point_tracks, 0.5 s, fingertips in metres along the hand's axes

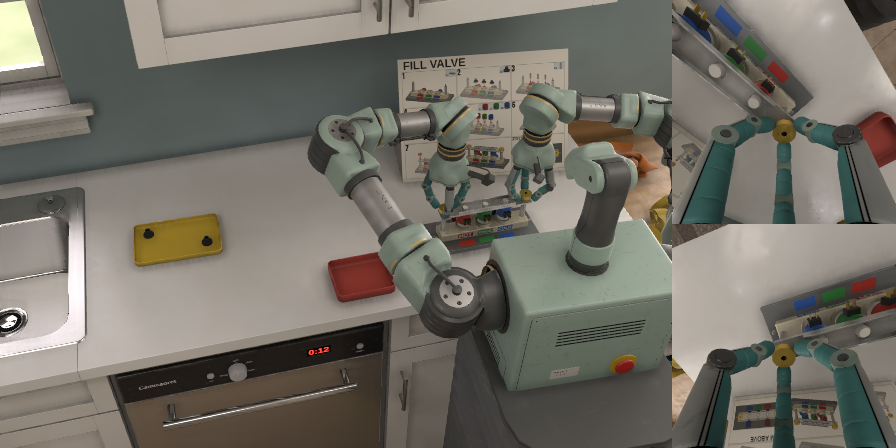R 429 -73 1814, 2 72 69, -84 -37 41, 27, tips 0 -21 147, 19 11 147, -19 11 147. L 244 -40 1784, 2 73 69, -3 69 -73, 27, tips 0 21 147, 18 -10 147, -19 -11 147. Base. Camera 1312, -2 -73 -69
0: (533.2, 149.0, 1.731)
1: (535.0, 194.5, 1.804)
2: (515.4, 187.2, 1.824)
3 thumb: (0.000, -0.021, 0.147)
4 index: (0.019, 0.011, 0.147)
5 middle: (-0.019, 0.011, 0.147)
10: (449.0, 162.9, 1.702)
11: (445.4, 212.2, 1.767)
12: (443.9, 198.0, 1.801)
13 thumb: (0.000, 0.021, 0.147)
14 index: (0.018, -0.010, 0.147)
15 middle: (-0.019, -0.011, 0.147)
base: (0.000, 0.000, 0.000)

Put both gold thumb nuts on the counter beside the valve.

0: (533.3, 149.0, 1.731)
1: (530.9, 190.0, 1.815)
2: (519.6, 191.7, 1.812)
3 thumb: (0.000, -0.009, 0.142)
4 index: (0.005, 0.003, 0.140)
5 middle: (-0.003, 0.003, 0.139)
10: (448.9, 162.8, 1.701)
11: (449.3, 207.9, 1.776)
12: (440.1, 202.1, 1.791)
13 thumb: (0.000, 0.009, 0.142)
14 index: (0.003, -0.002, 0.140)
15 middle: (-0.003, -0.001, 0.140)
